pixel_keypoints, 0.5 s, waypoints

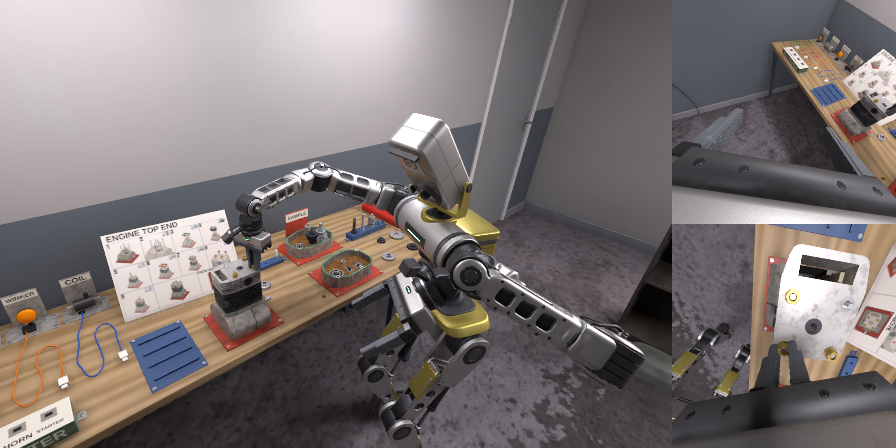R -259 130 1134, -4 88 47, -88 -25 40, 13. L 51 187 656, -84 51 20, -8 -48 88, 110. Base. Camera 893, 4 -88 -47

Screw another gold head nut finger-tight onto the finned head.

R415510499417563497419557501 L584604500 B500500500
